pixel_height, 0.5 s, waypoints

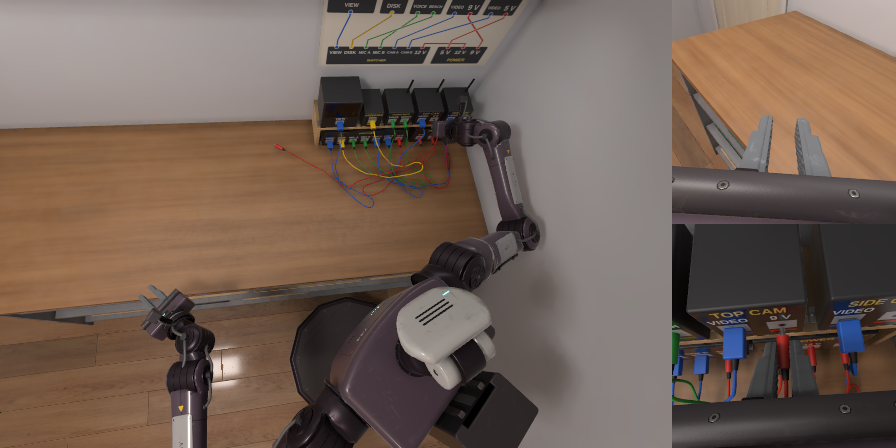R 476 994 716, -8 77 63, 99 0 12, 10. L -360 964 122, -72 42 55, 61 0 79, 21. Base. Camera 1149, 12 94 32, 99 -12 0

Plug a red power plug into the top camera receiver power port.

R435120155500500500490 L148294185500500500500 B500500500
